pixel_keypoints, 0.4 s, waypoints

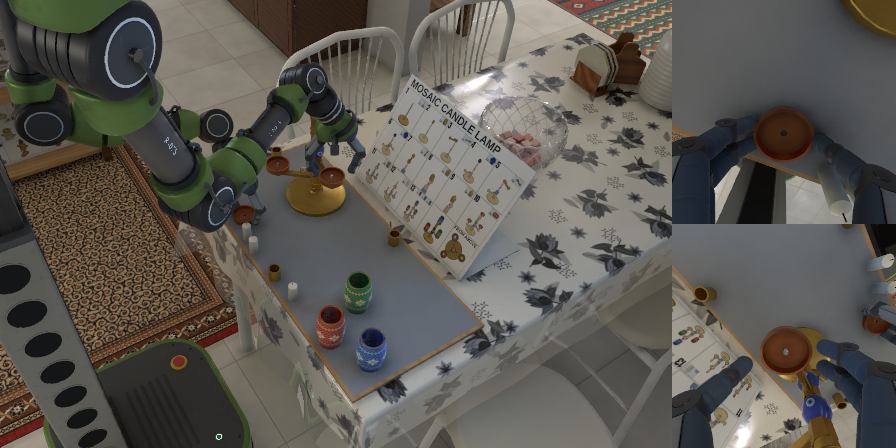R -5 -126 1432, -5 68 73, -100 0 -7, 64, tips 0 -41 145, 12 40 147, -12 40 147. L -222 -28 1543, -4 69 72, 79 46 -41, 53, tips 0 36 145, 12 -35 147, -12 -34 147. Base. Camera 1892, 3 -69 -72

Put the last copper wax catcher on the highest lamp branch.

R530356488544420490504424481t500499500i500500500m500502500 L404421496416485498399469494t500486497i500510498m500510498
